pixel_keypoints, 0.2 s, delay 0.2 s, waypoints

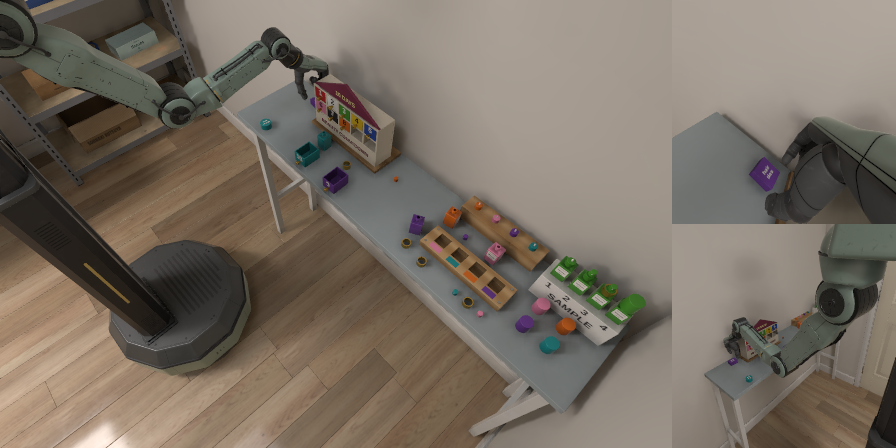R -81 -466 1420, 6 60 80, 75 -55 35, 32, tips 20 21 149, 20 91 150, 8 53 89, -13 48 80. Base. Camera 1008, -2 -55 -83

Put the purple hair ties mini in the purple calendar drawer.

R477252507473302509486294508i500500501m500500500r500500500 B500500500
